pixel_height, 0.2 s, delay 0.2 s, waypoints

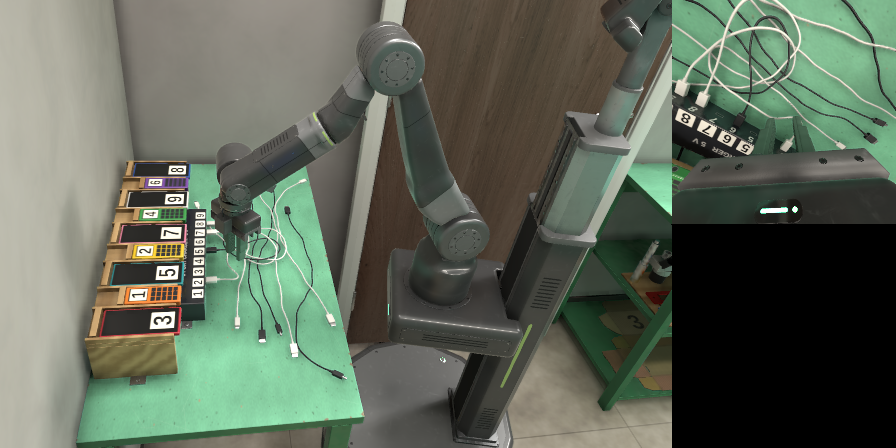R -136 823 944, 0 100 0, 75 1 -66, 24. Camera 895, 7 61 79, 99 -11 0

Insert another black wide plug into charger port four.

R249282074499448499500
